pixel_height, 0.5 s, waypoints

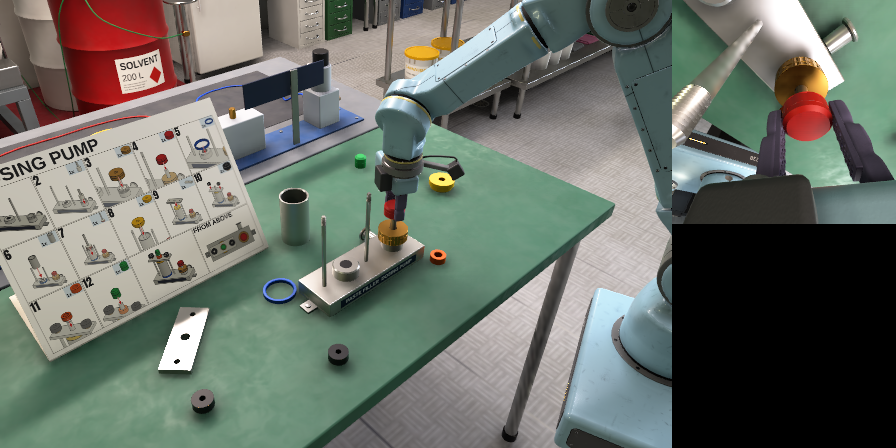R 112 575 814, 0 100 0, -27 0 96, 36. Base. Camera 693, 0 59 80, 100 0 0

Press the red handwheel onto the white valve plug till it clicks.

R396223092498500499490 B500500500
